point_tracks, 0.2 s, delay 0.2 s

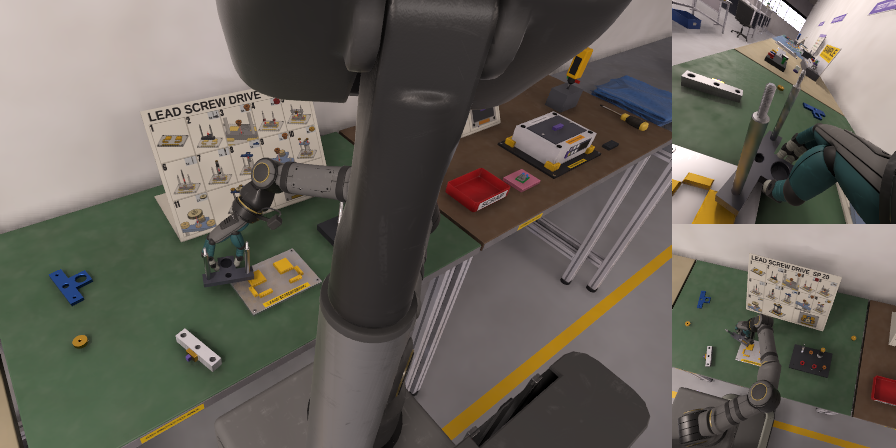R -233 84 1001, -3 86 51, -95 13 -28, 29, tips 13 19 104, 18 60 105, 4 61 105. Base. Camera 788, 9 -74 -66
0: (220.5, 213.6, 0.940)
1: (237.2, 260.8, 1.008)
2: (213.9, 264.3, 0.994)
3: (0.013, 0.019, 0.104)
4: (0.018, 0.060, 0.105)
5: (0.004, 0.061, 0.105)
base: (0.000, 0.000, 0.000)

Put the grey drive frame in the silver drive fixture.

0: (250.9, 213.8, 0.946)
1: (265.0, 258.9, 1.018)
2: (251.0, 264.6, 1.002)
3: (0.015, 0.039, 0.099)
4: (0.017, 0.049, 0.102)
5: (0.003, 0.054, 0.103)
